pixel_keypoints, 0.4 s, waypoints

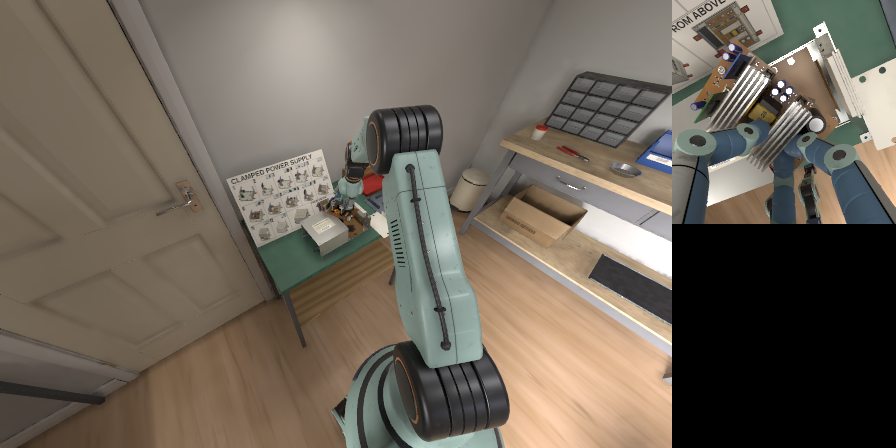R 44 -85 918, -10 53 84, 91 39 -13, 10, tips 0 -21 146, 0 7 145, -10 6 143. Base. Camera 769, 0 -68 -73

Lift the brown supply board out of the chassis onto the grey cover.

R504434511493465499505467510t500530482i469475465m530483475 B500500500
